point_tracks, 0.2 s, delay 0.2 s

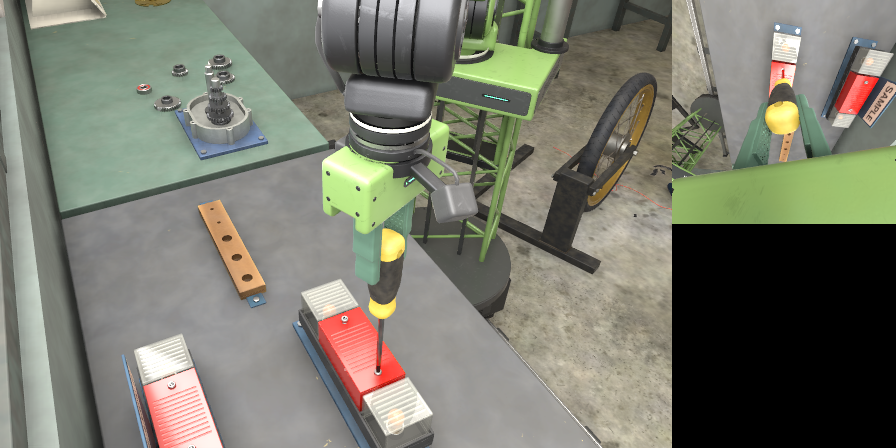R 43 41 556, 0 77 64, -66 48 -58, 30. Base. Camera 1566, 0 -77 -64
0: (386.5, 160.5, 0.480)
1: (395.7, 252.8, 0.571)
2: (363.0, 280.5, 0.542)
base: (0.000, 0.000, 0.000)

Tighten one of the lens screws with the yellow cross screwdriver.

0: (389.4, 161.8, 0.482)
1: (402.6, 264.2, 0.562)
2: (360.8, 269.8, 0.556)
